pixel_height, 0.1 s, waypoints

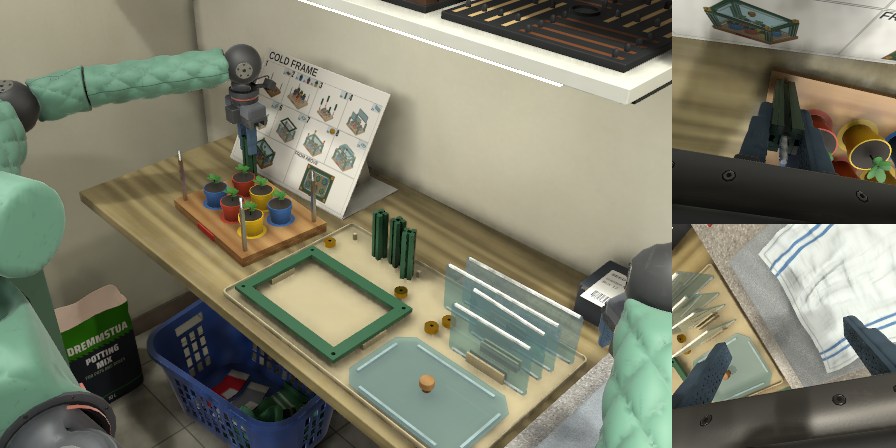R 378 672 675, 15 94 31, 39 23 -89, 110. L -213 814 1579, 0 100 0, 61 0 -79, 24. Base. Camera 920, 0 55 84, 100 0 0

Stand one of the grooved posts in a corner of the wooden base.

R636374248 L247146106500500500517 B500500500
